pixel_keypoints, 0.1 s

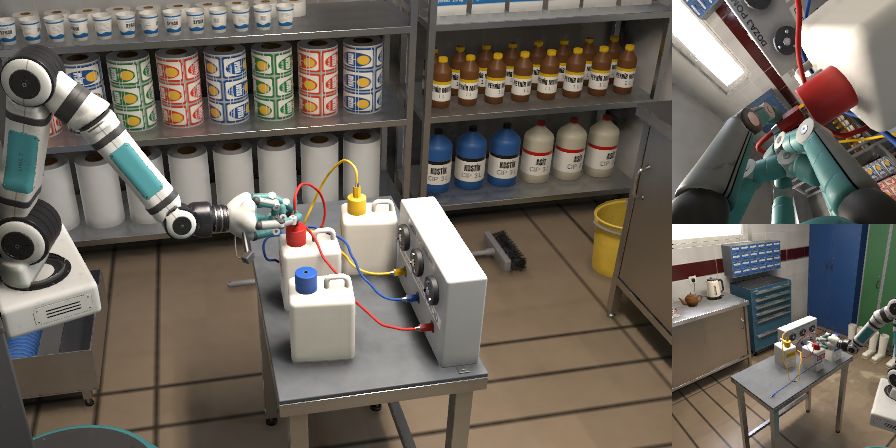R -99 -23 1739, 94 -7 34, -33 -45 83, 8, tips 0 -17 149, -15 4 116, 5 9 149, -6 6 143, 21 8 90. Base. Camera 1071, -1 -87 -49

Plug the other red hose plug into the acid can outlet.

R403493502456491504454486501t500521488i498503496m494487493r512486487l499499503 B500500500
